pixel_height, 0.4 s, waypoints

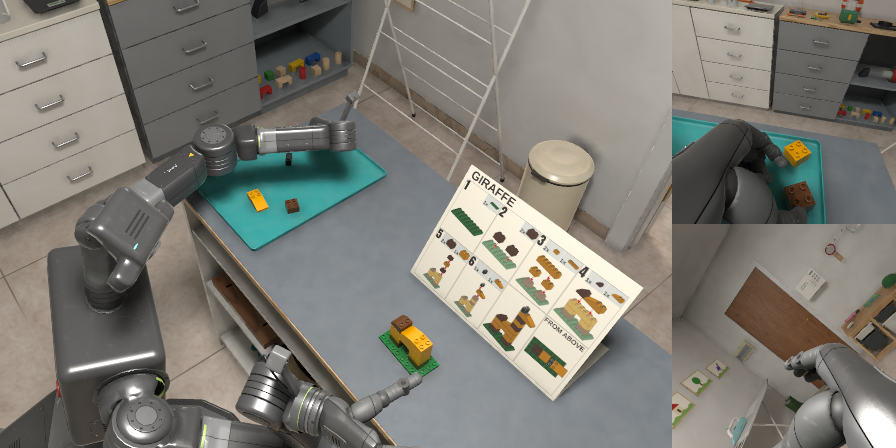R 120 750 335, 97 -6 25, 24 -11 -96, 96, tips 15 -12 123, 21 106 124, 4 106 125, -13 107 122, -28 104 102. L -9 1106 1323, 31 74 60, 89 0 -46, 29, tips 15 -16 124, 15 -77 125, 7 -43 74, -10 -41 66, -21 -39 60. Base. Camera 1174, 0 75 66, 100 0 0

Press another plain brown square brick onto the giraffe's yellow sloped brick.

R428418424500500500500t500500500 L330133059502496499501i500500500m500500500r500500500l500500501 B500500500
